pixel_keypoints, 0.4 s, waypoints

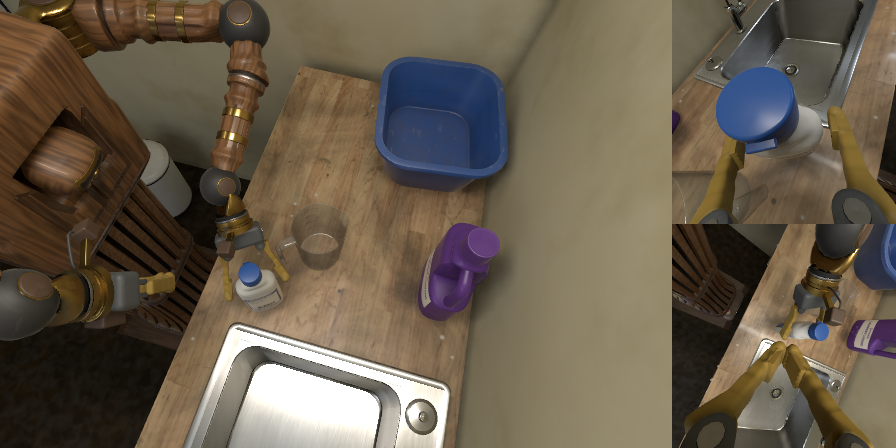R -272 93 586, 28 5 96, 96 -6 -28, 0. L -159 122 751, 25 91 32, -94 31 -16, 100. Camera 872, 2 -42 -91

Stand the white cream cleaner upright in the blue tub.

R259601500322585500332586501 L401507500397600502443576497
